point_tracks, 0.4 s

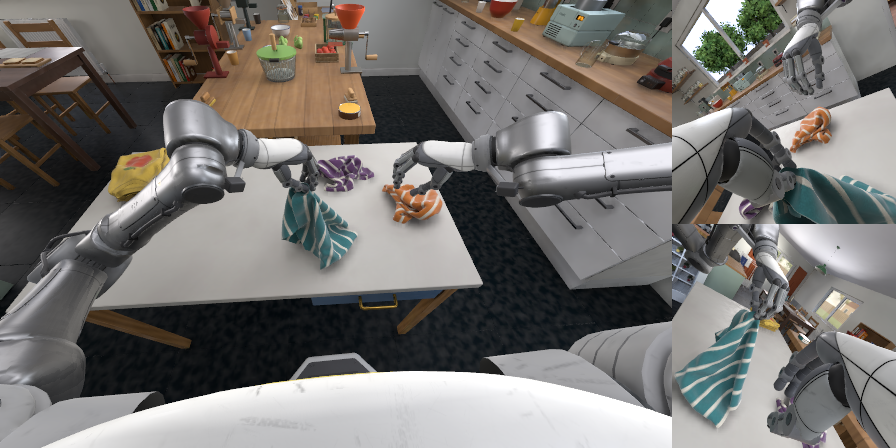R 168 -88 528, -31 45 84, -85 -53 -3, 26, tips 15 30 134, 25 72 136, 6 72 135, -11 73 131. L -70 -85 515, 20 48 86, -82 56 -12, 0, tips 18 -48 132, 25 -62 135, 6 -60 134, -11 -57 131. Base. Camera 1412, 0 -60 -80
0: (442.6, 148.9, 0.427)
1: (414.5, 191.0, 0.529)
2: (398.2, 180.5, 0.527)
3: (0.015, 0.030, 0.134)
4: (0.025, 0.072, 0.136)
5: (0.006, 0.072, 0.135)
6: (-0.011, 0.073, 0.131)
10: (283.5, 145.5, 0.412)
11: (300.7, 188.3, 0.513)
12: (308.0, 183.5, 0.516)
13: (0.018, -0.048, 0.132)
14: (0.025, -0.062, 0.135)
15: (0.006, -0.060, 0.134)
16: (-0.011, -0.057, 0.131)
base: (0.000, 0.000, 0.000)

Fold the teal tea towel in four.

0: (442.6, 148.9, 0.427)
1: (414.5, 191.0, 0.529)
2: (398.3, 180.5, 0.527)
4: (0.025, 0.071, 0.136)
10: (265.6, 114.2, 0.377)
11: (290.7, 164.2, 0.481)
12: (297.9, 158.4, 0.483)
13: (0.019, -0.060, 0.127)
14: (0.023, -0.052, 0.131)
15: (0.006, -0.058, 0.133)
